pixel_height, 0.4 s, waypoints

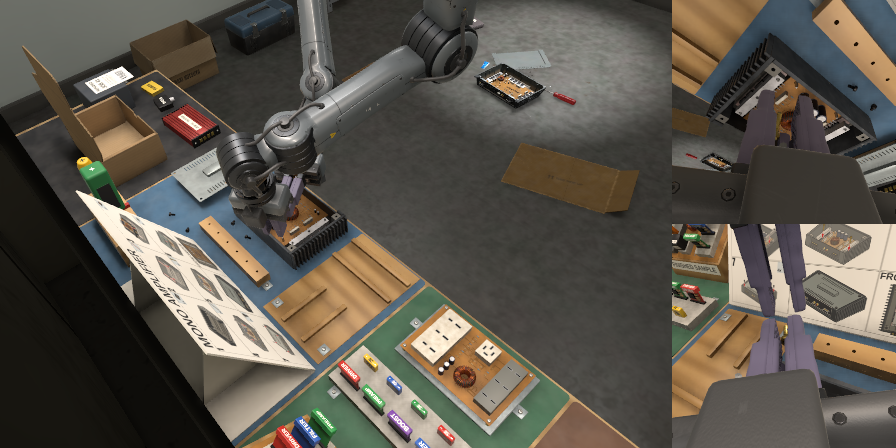R -147 732 696, -28 22 -93, -96 1 29, 8. L -163 730 646, 7 98 21, -96 0 29, 17. Base. Camera 868, -5 75 66, 100 7 0

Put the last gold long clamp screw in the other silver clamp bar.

R290210118544503485497 L298234142480531516500 B500500500
